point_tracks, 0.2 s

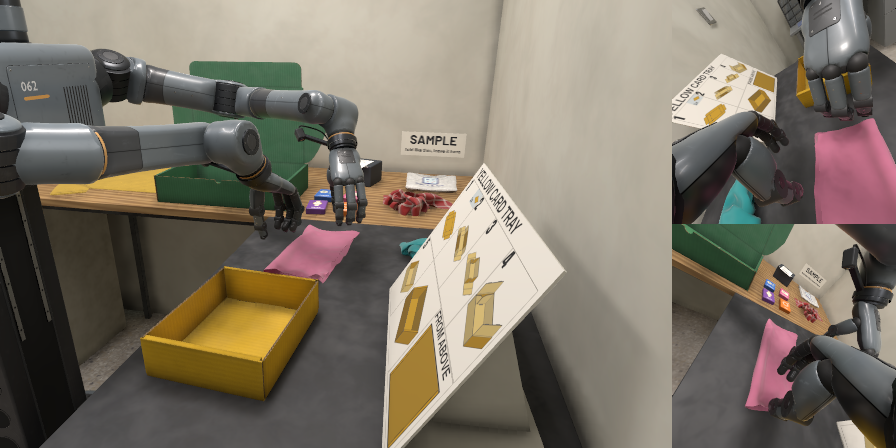R -130 7 928, -1 93 37, 55 -30 78, 36, tips 17 21 123, 26 73 125, 6 73 125, -15 73 121. L 9 -24 979, -1 93 36, -21 -35 91, 57, tips 17 -10 123, 27 -83 124, 6 -83 125, -16 -83 121. Base. Camera 444, 1 -93 -35
0: (268.8, 169.1, 0.884)
1: (262.3, 230.7, 0.906)
2: (280.4, 222.2, 0.950)
3: (0.017, 0.021, 0.123)
4: (0.026, 0.073, 0.125)
5: (0.006, 0.073, 0.125)
6: (-0.015, 0.073, 0.121)
10: (340.0, 156.7, 0.936)
11: (335.4, 206.0, 1.014)
12: (343.2, 217.7, 0.944)
13: (0.017, -0.010, 0.123)
14: (0.027, -0.083, 0.124)
15: (0.006, -0.083, 0.125)
16: (-0.016, -0.083, 0.121)
base: (0.000, 0.000, 0.000)

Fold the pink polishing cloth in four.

0: (267.6, 173.8, 0.892)
1: (262.3, 235.1, 0.913)
2: (277.9, 225.8, 0.960)
10: (333.7, 161.8, 0.925)
11: (331.4, 211.1, 1.004)
12: (335.0, 223.6, 0.933)
14: (0.027, -0.082, 0.124)
